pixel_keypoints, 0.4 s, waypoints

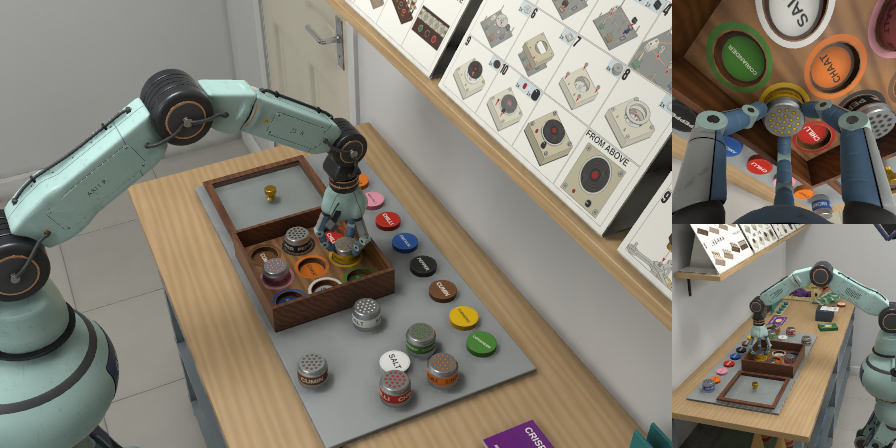R 21 39 1752, 3 78 63, -68 -44 58, 45, tips 0 -30 146, 27 16 147, -26 16 146. Base. Camera 2052, -5 -78 -62

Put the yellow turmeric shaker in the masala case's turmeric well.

R508446478523530476498504481t500493500i505503500m495502500 B500500500
